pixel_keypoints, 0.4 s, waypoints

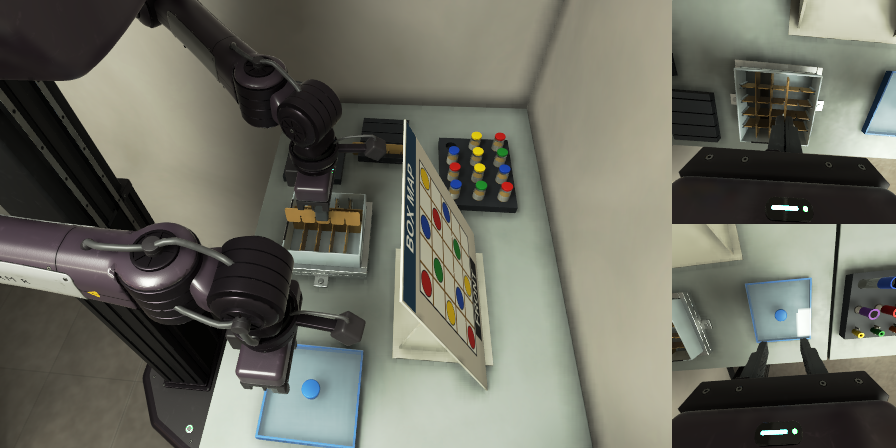R -65 174 579, 5 59 81, -11 81 -58, 46. L -22 -20 768, 6 59 80, -12 80 -58, 0. Base. Camera 708, -5 -59 -80

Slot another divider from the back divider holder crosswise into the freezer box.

R432647500 L481417518486497516487482516 B500500500
